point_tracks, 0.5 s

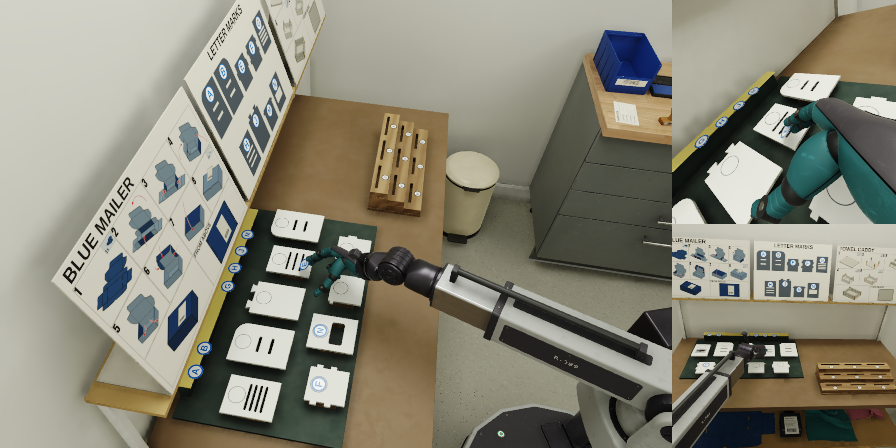R -53 128 1285, -80 55 25, -19 -61 77, 93, tips 15 -10 122, 24 103 119, 6 105 123, -9 31 78, -18 32 71. Base. Camera 1139, 3 -67 -75
0: (352.4, 248.3, 1.255)
1: (317.2, 290.6, 1.242)
2: (310.2, 259.1, 1.329)
3: (0.015, -0.010, 0.122)
4: (0.024, 0.103, 0.119)
5: (0.006, 0.105, 0.123)
6: (-0.009, 0.031, 0.078)
7: (-0.018, 0.032, 0.071)
base: (0.000, 0.000, 0.000)

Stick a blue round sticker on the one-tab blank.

0: (381.1, 225.0, 1.296)
1: (349.6, 267.7, 1.291)
2: (341.8, 238.7, 1.378)
